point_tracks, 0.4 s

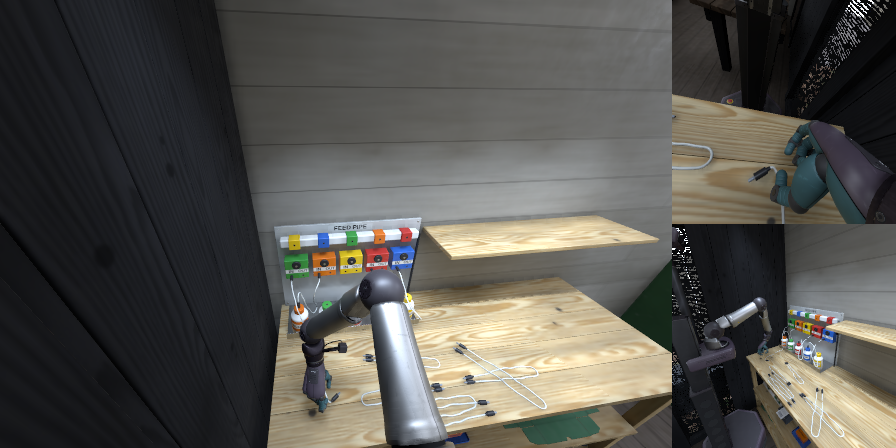R -27 576 759, 29 76 58, -19 64 -74, 13, tips 17 27 106, 17 67 108, 7 43 74, -10 40 66, -21 39 60. Base. Camera 930, 0 -88 -47
0: (314.9, 380.6, 0.689)
1: (328.0, 387.3, 0.771)
2: (325.9, 399.0, 0.747)
3: (0.017, 0.027, 0.106)
4: (0.017, 0.067, 0.108)
5: (0.007, 0.043, 0.074)
6: (-0.010, 0.040, 0.066)
7: (-0.021, 0.039, 0.060)
base: (0.000, 0.000, 0.000)

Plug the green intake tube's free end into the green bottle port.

0: (313.6, 386.3, 0.688)
1: (327.4, 389.4, 0.775)
2: (328.7, 401.0, 0.750)
base: (0.000, 0.000, -0.001)
